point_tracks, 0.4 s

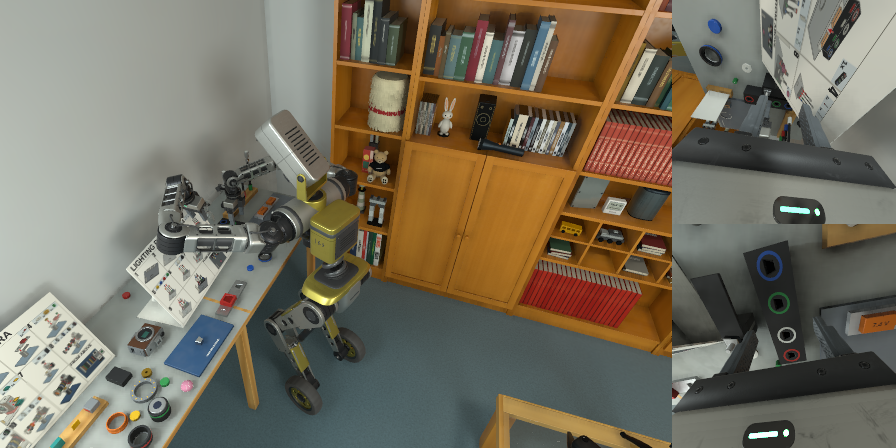R -455 -29 1843, -3 78 62, 28 -59 76, 78. L -546 -30 1593, 8 53 84, -94 -23 24, 45. Base. Camera 1227, 3 -78 -62
0: (232.8, 195.1, 1.769)
1: (231.1, 222.9, 1.806)
2: (241.0, 210.7, 1.880)
10: (185.8, 197.7, 1.492)
11: (190.8, 213.5, 1.600)
12: (204.9, 217.2, 1.585)
base: (0.000, 0.000, 0.000)

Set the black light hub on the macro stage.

0: (233.3, 197.4, 1.776)
1: (231.5, 225.0, 1.814)
2: (241.4, 212.7, 1.888)
10: (185.9, 197.7, 1.491)
11: (190.8, 213.5, 1.600)
12: (204.9, 217.2, 1.585)
